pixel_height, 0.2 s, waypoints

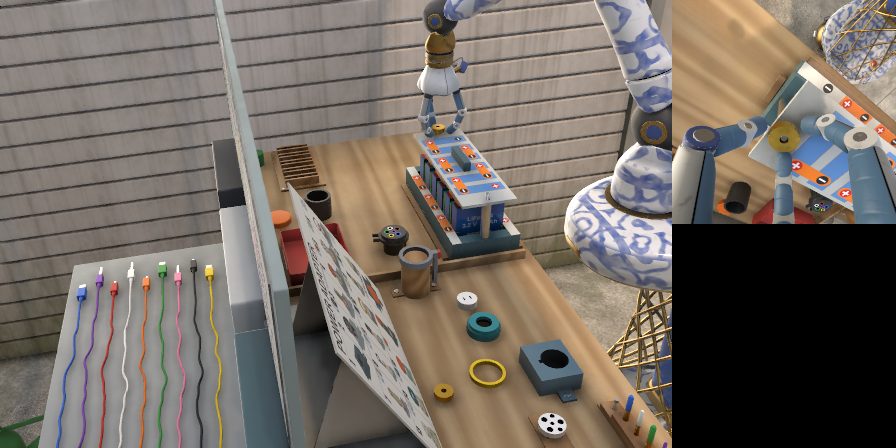R 195 692 1456, 0 100 0, 30 0 -95, 39, tips 0 -27 146, 24 14 147, -24 13 146. Base. Camera 838, -3 54 84, 100 5 0

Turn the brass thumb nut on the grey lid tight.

R436126146500453500493t500504500i495497500m504498500 B500500500
